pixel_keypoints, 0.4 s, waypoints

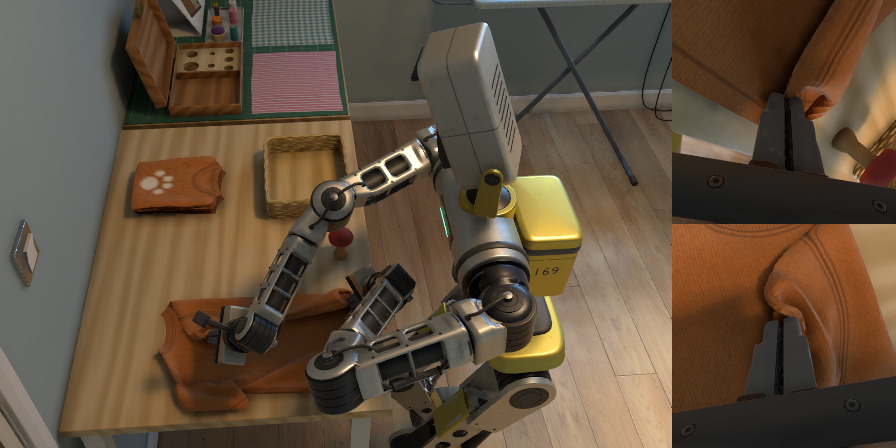R -252 235 1504, -51 16 85, 9 -97 24, 3. L 38 167 1569, -36 26 90, -52 -86 4, 2. Base. Camera 1271, 0 -69 -72

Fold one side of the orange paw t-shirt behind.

R401664500378677499379657500 L538600498513606499520623499
